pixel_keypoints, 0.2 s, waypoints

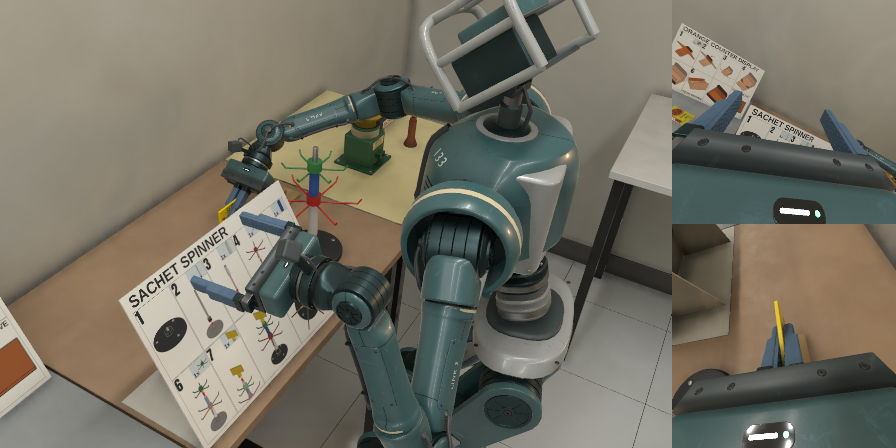R -242 -21 1591, -43 88 -20, -86 -33 39, 4. L -150 37 962, -87 -26 41, 46 -71 53, 110. Base. Camera 1004, 5 -81 -58

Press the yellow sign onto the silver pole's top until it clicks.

R426372469405443469398440467 L464577500 B500500500
